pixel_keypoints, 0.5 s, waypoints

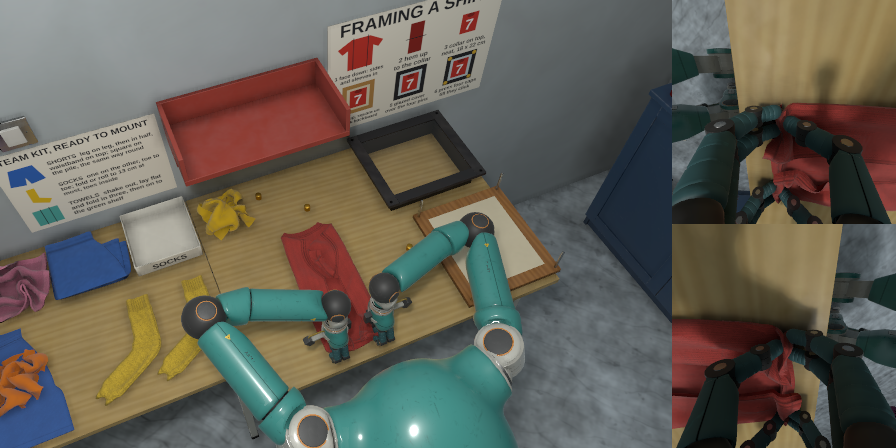R 111 289 1615, -1 59 80, 43 73 -53, 2, tips 0 -9 141, 12 10 143, -12 10 143. L -4 327 1585, -1 59 80, -40 -74 54, 1, tips 0 7 140, 12 -11 143, -12 -11 143. Base. Camera 1491, 1 -59 -81

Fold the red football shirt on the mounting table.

R543626504539654502541662505t500512496i500490498m500488497 L497652504496680502497686505t500489496i500511497m500511497 B500500500
